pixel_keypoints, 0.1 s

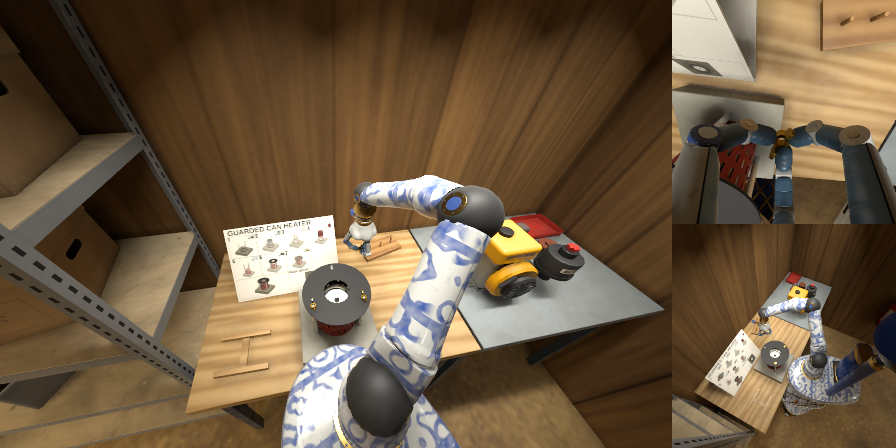R 93 98 831, 1 74 67, 98 12 -15, 11, tips 0 -17 132, 11 6 132, -9 5 132. Base. Camera 842, 0 -75 -67

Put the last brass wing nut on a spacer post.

R524501445519539446524539451t500503498i496498498m504498498 B500500500
